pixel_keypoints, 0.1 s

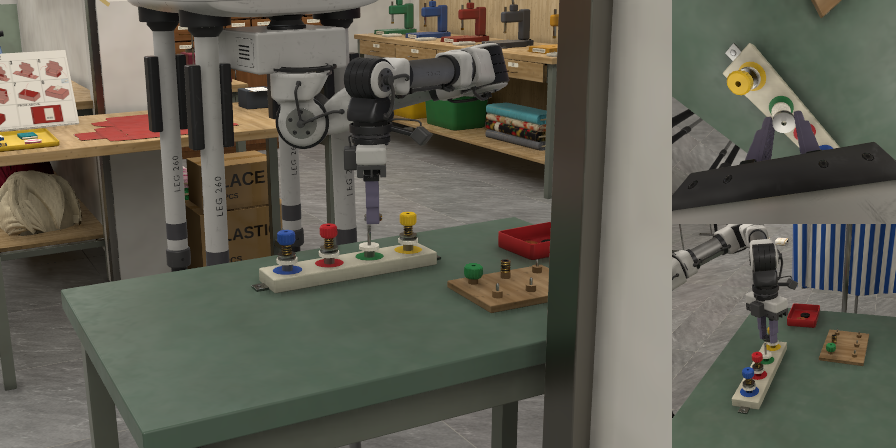R 61 -17 1549, 3 97 26, -4 26 -96, 29. Base. Camera 500, -3 -96 -27

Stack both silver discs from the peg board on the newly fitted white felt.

R531379504533481501533490507 B500500500
